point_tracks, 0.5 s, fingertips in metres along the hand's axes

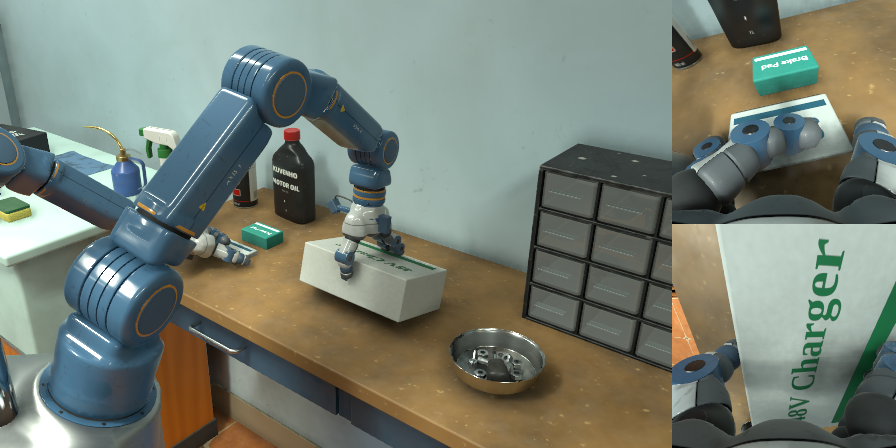R 51 70 1268, -7 94 33, 66 -20 72, 113, tips 0 -46 117, 15 89 104, -16 89 104. L -250 47 1503, 63 19 75, 66 38 -65, 83, tips 0 77 112, 15 16 93, -15 -73 116. Camera 1606, -1 -91 -41
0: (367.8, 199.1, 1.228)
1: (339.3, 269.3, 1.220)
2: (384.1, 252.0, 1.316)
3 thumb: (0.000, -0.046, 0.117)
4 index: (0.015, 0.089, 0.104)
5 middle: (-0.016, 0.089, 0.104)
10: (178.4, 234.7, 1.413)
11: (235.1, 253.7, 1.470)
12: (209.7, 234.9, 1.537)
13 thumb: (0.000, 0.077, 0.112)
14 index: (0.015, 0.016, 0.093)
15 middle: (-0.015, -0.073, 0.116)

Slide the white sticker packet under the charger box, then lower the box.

0: (370.6, 204.1, 1.239)
1: (342.8, 271.9, 1.229)
2: (381.9, 259.7, 1.316)
3 thumb: (0.000, -0.034, 0.116)
4 index: (0.015, 0.084, 0.108)
5 middle: (-0.016, 0.084, 0.108)
10: (188.2, 246.4, 1.365)
11: (245.6, 265.2, 1.423)
12: (220.3, 246.4, 1.487)
13 thumb: (0.000, 0.072, 0.114)
14 index: (0.015, 0.019, 0.089)
15 middle: (-0.015, -0.074, 0.115)
